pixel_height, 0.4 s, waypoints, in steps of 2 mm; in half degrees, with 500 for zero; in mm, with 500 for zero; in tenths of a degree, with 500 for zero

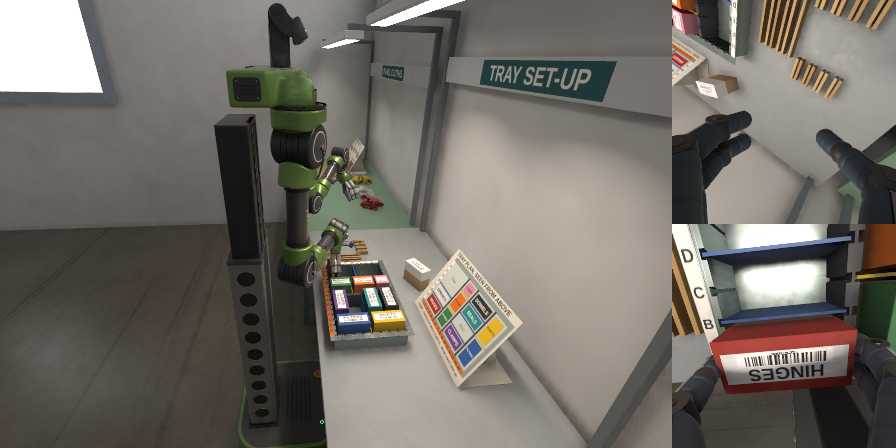R 10 833 1238, 0 100 0, 12 0 -99, 111, tips 0 -64 147, 12 64 147, -12 64 147. L 98 657 1624, 39 84 -38, -29 50 82, 59, tips 0 39 145, 12 -38 147, -12 -38 146. Base. Camera 1791, 1 45 89, 100 -2 0

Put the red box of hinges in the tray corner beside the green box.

R333266476500500500509t500495500i500504500m500504500 L351197567500500500501t500500500i500500500m500500500 B500500500
